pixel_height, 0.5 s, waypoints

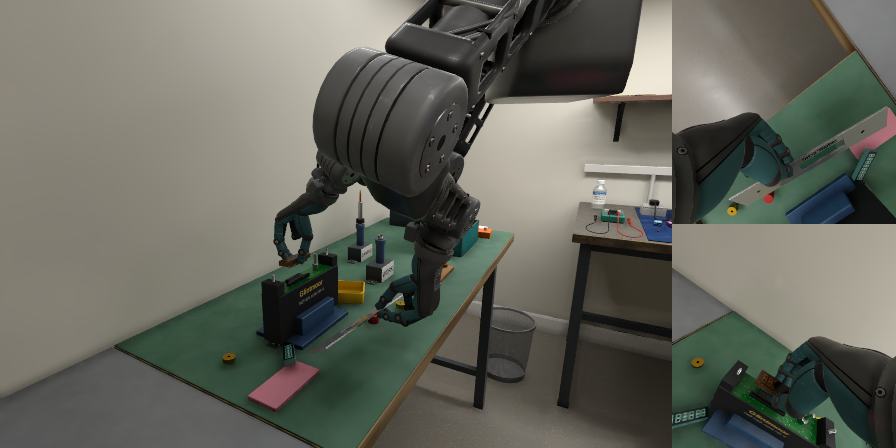R -87 266 788, 0 100 0, -85 0 53, 14, tips 17 32 124, 25 61 125, 10 61 126, -11 43 56. L 84 334 681, -70 54 47, -44 -84 32, 0, tips 15 -40 124, 22 -52 125, 6 -53 124, -10 -43 56. Base. Camera 432, 0 24 97, 100 1 0

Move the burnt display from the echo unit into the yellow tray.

R298250174501507501486t501526489i497488496m495484492r500500500 L383308098500500500501t502476490i498514494m499509495r500500500
